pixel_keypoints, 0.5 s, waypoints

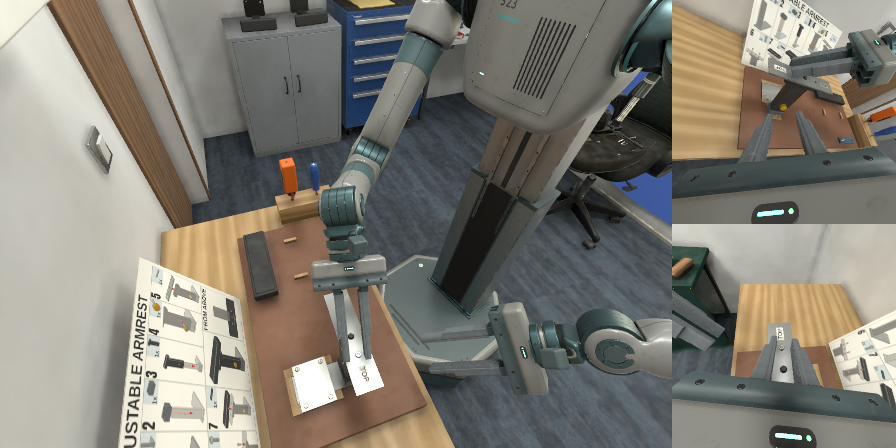R 37 227 573, 10 99 0, -99 10 -5, 26. L 178 236 590, -79 28 54, -27 -96 10, 43. Base. Camera 809, -1 -68 -74

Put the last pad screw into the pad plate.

R510556496527655495502659497 L665683500 B500500500
